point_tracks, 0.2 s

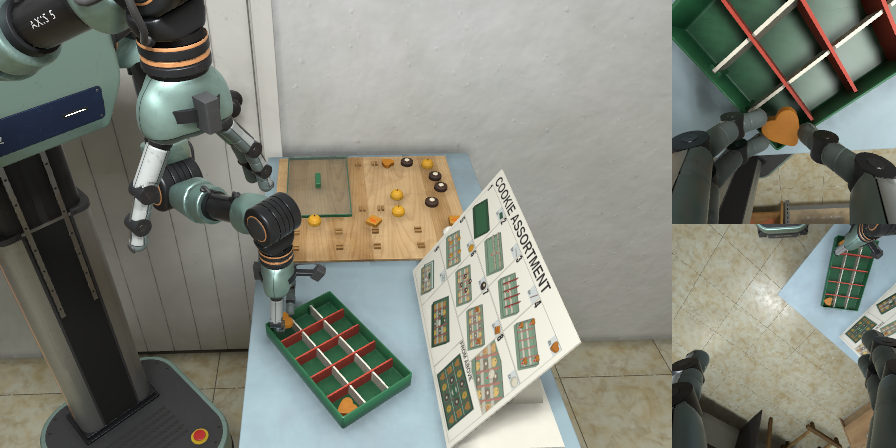R -136 -21 604, 0 78 63, 70 -45 55, 126, tips 0 -75 146, 12 74 147, -12 74 147. L -101 174 1107, 1 78 63, -8 62 -78, 25, tips 0 20 145, 12 -22 147, -12 -20 146. Base. Camera 1741, 0 -78 -63
0: (182.2, 95.1, 0.529)
1: (137.9, 235.5, 0.564)
2: (257.0, 173.9, 0.645)
3: (0.000, -0.075, 0.146)
4: (0.012, 0.074, 0.147)
5: (-0.012, 0.074, 0.147)
10: (276.8, 269.4, 1.031)
11: (279.3, 325.4, 1.089)
12: (283.0, 307.6, 1.124)
13: (0.000, 0.020, 0.145)
14: (0.012, -0.022, 0.147)
15: (-0.012, -0.020, 0.146)
base: (0.000, 0.000, 0.000)

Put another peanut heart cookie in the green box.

0: (181.8, 95.3, 0.529)
1: (137.7, 235.7, 0.564)
2: (256.8, 174.0, 0.644)
10: (277.1, 271.8, 1.037)
11: (280.2, 324.2, 1.101)
12: (282.6, 312.3, 1.124)
13: (0.000, 0.017, 0.145)
14: (0.012, -0.019, 0.146)
15: (-0.012, -0.019, 0.145)
